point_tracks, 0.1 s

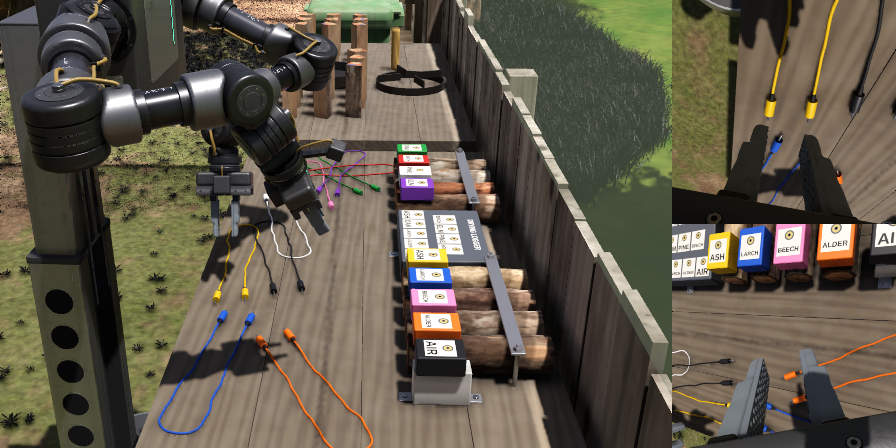R -29 -7 1356, 36 61 71, 26 66 -70, 27. L -227 14 1712, 0 100 7, 100 0 -4, 27. Base. Camera 1701, 0 -91 -42
0: (287.7, 170.7, 1.272)
1: (313.9, 209.4, 1.373)
2: (321.1, 228.2, 1.340)
10: (224.0, 171.2, 1.703)
11: (235.9, 229.7, 1.711)
12: (213.2, 229.6, 1.713)
base: (0.000, 0.000, 0.000)

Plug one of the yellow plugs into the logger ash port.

0: (287.9, 170.3, 1.272)
1: (314.1, 209.0, 1.373)
2: (321.3, 227.8, 1.341)
10: (217.6, 179.6, 1.692)
11: (229.6, 238.4, 1.701)
12: (206.7, 238.4, 1.702)
